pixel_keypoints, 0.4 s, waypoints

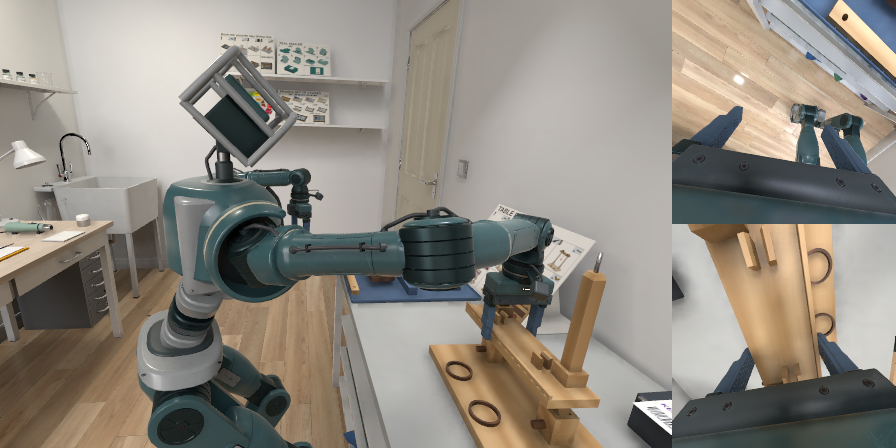R 345 216 667, -4 96 27, -100 -2 -8, 82. L -132 36 1235, -3 96 28, 44 26 -86, 110. Base. Camera 514, 3 -96 -28

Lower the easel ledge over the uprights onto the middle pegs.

R682577500698659501642660499 L464466500 B500500500
